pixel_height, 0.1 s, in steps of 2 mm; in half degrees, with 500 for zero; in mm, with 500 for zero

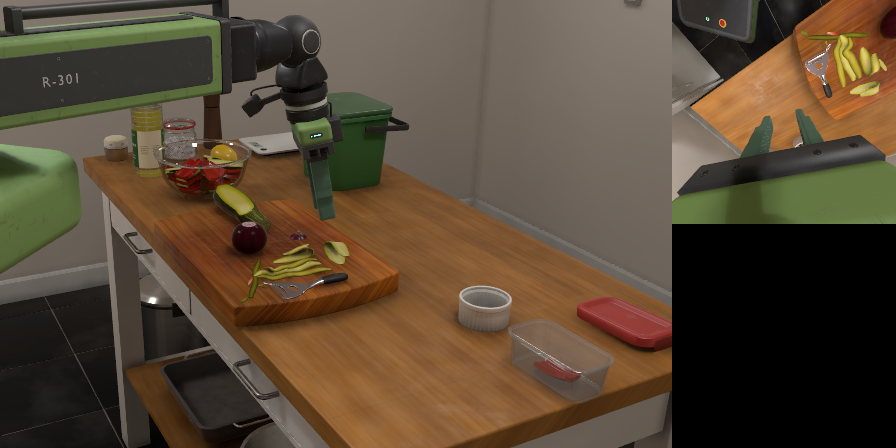R -10 448 1242, 17 98 3, -18 0 98, 41. Camera 1585, 1 36 93, 100 -2 0

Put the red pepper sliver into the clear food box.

R318190573505456488499
